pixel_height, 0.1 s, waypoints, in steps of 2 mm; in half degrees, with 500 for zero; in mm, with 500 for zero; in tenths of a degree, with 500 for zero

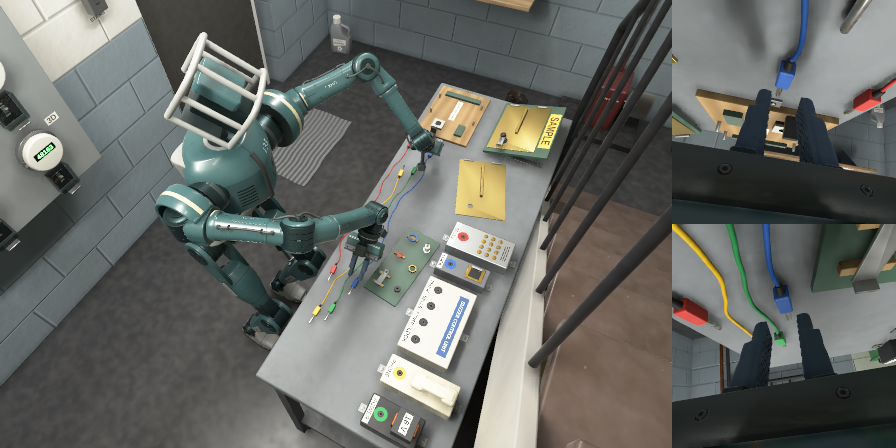R 4 1253 688, -30 77 -56, 88 0 -47, 24. L 298 1254 1219, 30 77 56, -88 0 47, 24. Base. Camera 2099, -4 82 57, 100 5 0

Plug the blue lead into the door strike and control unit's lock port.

R355278413500499500500 L430151411500501500500 B500500500
